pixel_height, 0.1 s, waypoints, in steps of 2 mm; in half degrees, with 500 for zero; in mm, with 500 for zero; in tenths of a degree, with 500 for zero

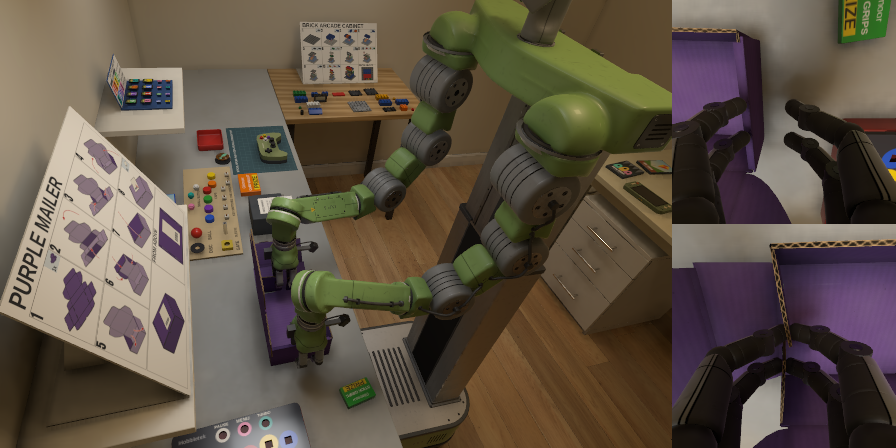R -50 935 760, 0 100 1, 28 1 -96, 0, tips 18 -2 143, 18 11 145, -18 6 143, -18 -8 144. L 24 900 511, -2 100 3, 28 3 -96, 35, tips 18 8 147, 18 -43 147, -18 -43 147, -18 8 147. Base. Camera 1767, 7 68 73, 99 -11 0

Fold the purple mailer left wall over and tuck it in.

R282279414500500500500t500503497i500496497m501499498r500507497 L305357429497499498498t500500501i500502501m500501501r500500500 B500500500
